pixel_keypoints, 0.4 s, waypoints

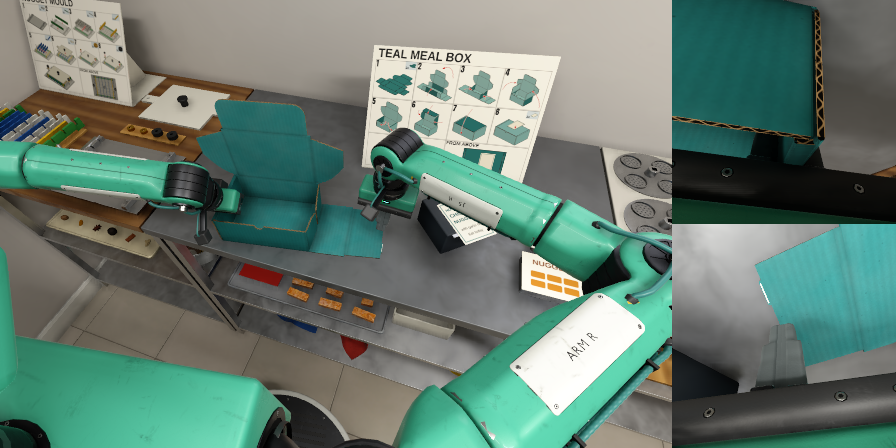R 102 0 746, -2 58 81, -94 -29 19, 0. L -257 -37 829, 10 17 98, -99 -12 12, 9. Base. Camera 1521, -3 -59 -80

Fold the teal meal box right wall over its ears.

R557465550556516543547515540 L375462511393478509401480511 B500500500
